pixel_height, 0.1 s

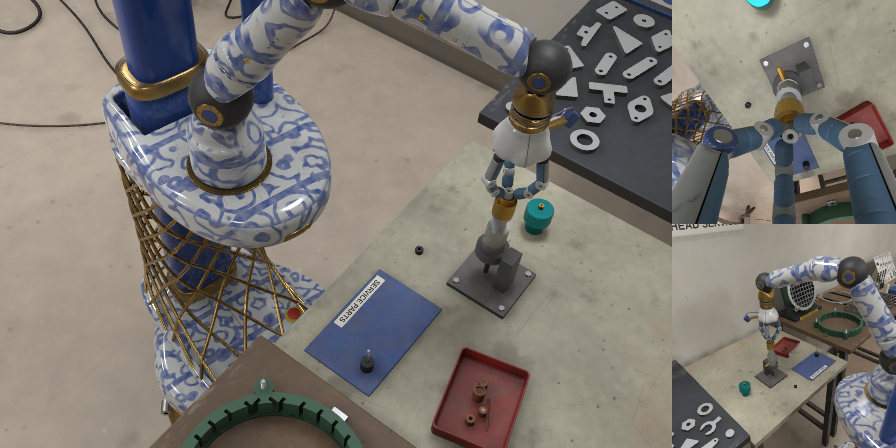R 301 969 857, 0 100 1, -3 1 -100, 14, tips 0 -9 146, 16 9 146, -14 8 146. Base. Camera 1213, 2 78 62, 100 -2 0

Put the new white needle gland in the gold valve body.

R509181255500501500520t500488501i509505500m490506501 B500500500
